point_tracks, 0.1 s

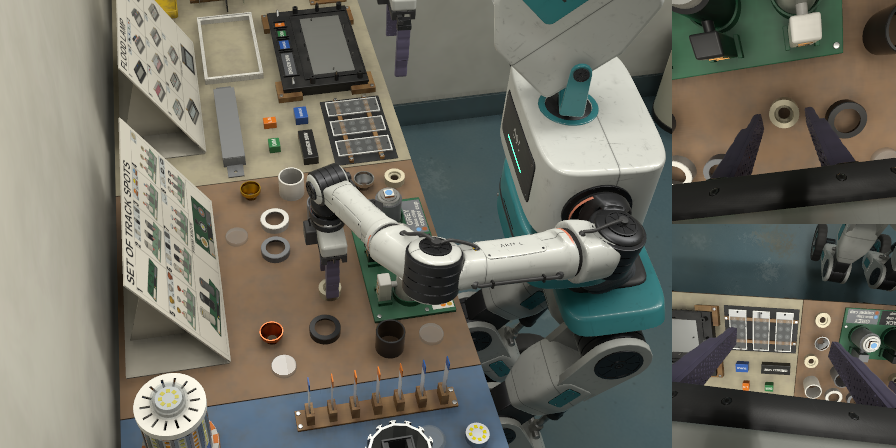R 125 -362 1897, 0 68 74, 9 73 -67, 128. L -13 106 1773, 0 68 74, 18 72 -67, 58. Base. Camera 1422, 0 -68 -74
0: (398.1, -0.6, 1.809)
1: (390.6, 27.9, 1.947)
2: (400.2, 71.0, 1.847)
10: (327.7, 236.2, 1.685)
11: (331.7, 293.0, 1.747)
12: (324.8, 262.2, 1.799)
base: (0.000, 0.000, 0.000)

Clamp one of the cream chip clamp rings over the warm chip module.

0: (398.1, -0.5, 1.809)
1: (390.6, 27.9, 1.947)
2: (400.2, 71.1, 1.847)
10: (327.8, 238.8, 1.690)
11: (331.8, 295.3, 1.752)
12: (324.8, 264.5, 1.804)
